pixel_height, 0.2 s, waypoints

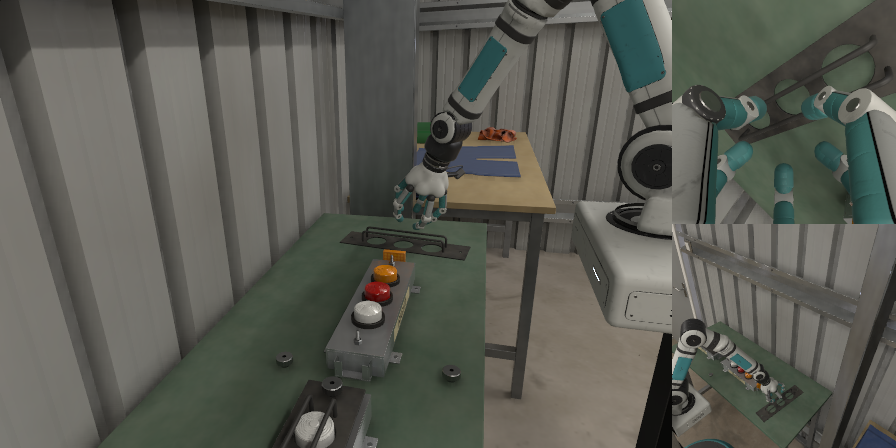R 176 398 1094, -27 91 31, -44 17 -88, 57, tips 0 -37 146, 35 -11 147, 21 29 146, -22 29 147, -35 -11 147. Base. Camera 490, -2 35 94, 100 4 0

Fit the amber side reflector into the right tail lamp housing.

R410215089494500496501t500500500i500500500m500500500r500500500l500500500 B500500500
